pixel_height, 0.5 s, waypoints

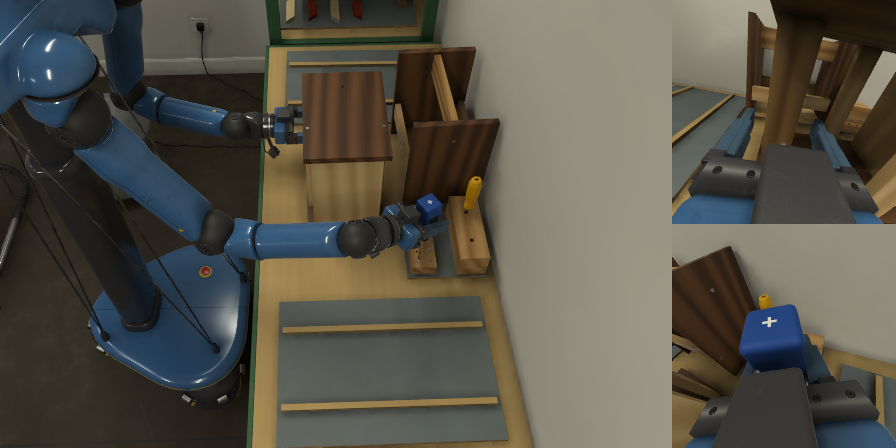R 221 1074 810, 79 35 50, 53 0 -85, 46. L -38 1137 1168, 100 0 4, 4 0 -100, 80. Base. Camera 1278, 0 80 59, 100 0 0

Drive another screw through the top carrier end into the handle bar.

R432174302481501484490 L320123141500500500500 B500500500
